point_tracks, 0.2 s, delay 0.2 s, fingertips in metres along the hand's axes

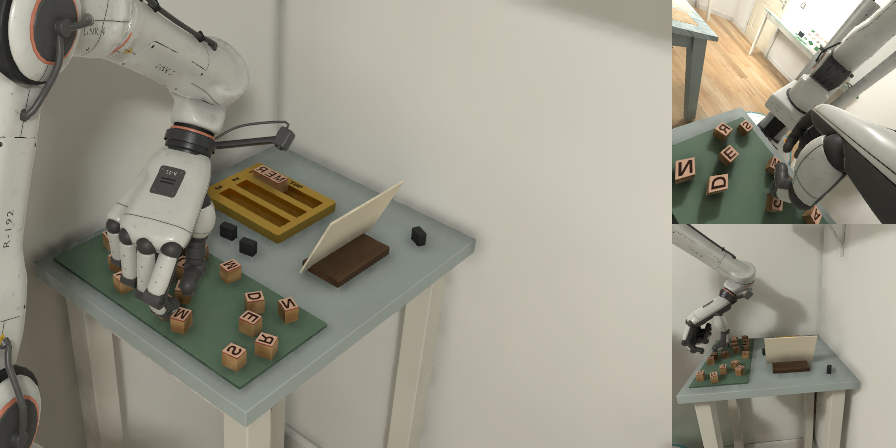R -204 101 1126, -8 86 50, -32 46 -83, 10, tips 25 44 155, 25 89 156, 9 62 105, -14 57 94, -30 55 84. Camera 769, 6 -83 -55
0: (175.1, 221.0, 1.066)
1: (181.9, 295.3, 1.139)
2: (171.0, 307.7, 1.114)
3 thumb: (0.025, 0.044, 0.155)
4 index: (0.025, 0.089, 0.156)
5 middle: (0.009, 0.062, 0.105)
6 ring: (-0.014, 0.057, 0.094)
7 little: (-0.030, 0.055, 0.084)

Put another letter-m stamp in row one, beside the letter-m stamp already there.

0: (176.4, 227.9, 1.072)
1: (182.4, 301.2, 1.145)
2: (171.4, 313.6, 1.121)
4 index: (0.025, 0.089, 0.157)
5 middle: (0.009, 0.061, 0.105)
